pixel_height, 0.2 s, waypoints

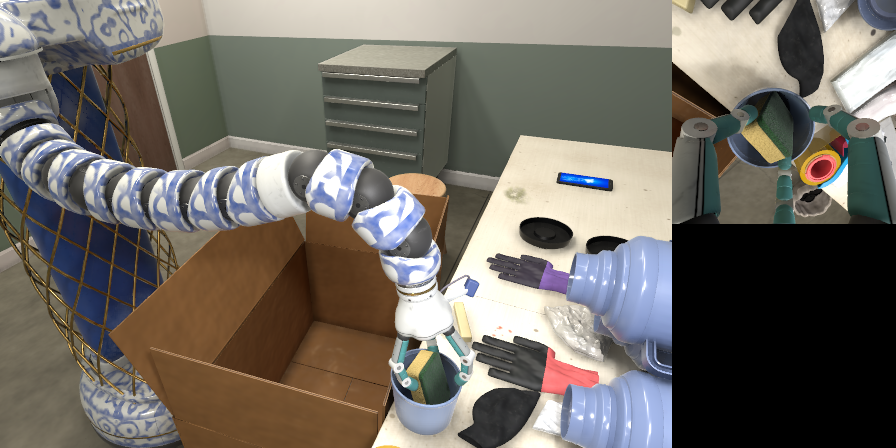R 127 571 471, 20 97 -15, -13 -12 -98, 67, tips 0 -42 147, 35 20 147, -36 22 147. Camera 680, -3 52 85, 100 6 0

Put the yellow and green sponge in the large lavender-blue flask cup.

R434368109500500500511t500494500i507504500m494503500
